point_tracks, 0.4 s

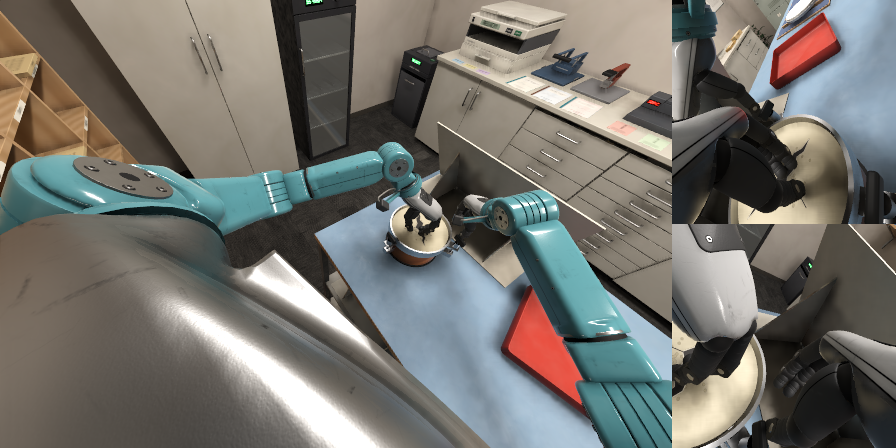R 330 7 599, 0 57 82, 27 -79 55, 33, tips 9 22 124, 21 69 126, 4 69 125. L 220 14 614, 1 57 82, -96 -24 17, 13, tips 15 -33 124, 21 -61 126, 4 -61 126. Base. Camera 614, 0 -57 -82
0: (482.4, 195.5, 0.501)
1: (458.8, 233.7, 0.585)
2: (458.1, 217.9, 0.614)
3: (0.009, 0.022, 0.124)
4: (0.021, 0.069, 0.126)
5: (0.004, 0.069, 0.125)
10: (430.4, 199.5, 0.516)
11: (409.1, 226.6, 0.617)
12: (421.6, 229.6, 0.611)
13: (0.015, -0.033, 0.124)
14: (0.021, -0.061, 0.126)
15: (0.004, -0.061, 0.126)
base: (0.000, 0.000, 0.000)

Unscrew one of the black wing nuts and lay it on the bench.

0: (479.9, 205.3, 0.486)
1: (455.8, 242.2, 0.571)
2: (455.3, 227.2, 0.597)
3: (0.017, 0.026, 0.124)
10: (427.0, 203.8, 0.528)
11: (403.2, 229.0, 0.631)
12: (421.0, 233.4, 0.623)
13: (0.018, -0.023, 0.126)
14: (0.021, -0.071, 0.128)
15: (0.004, -0.062, 0.126)
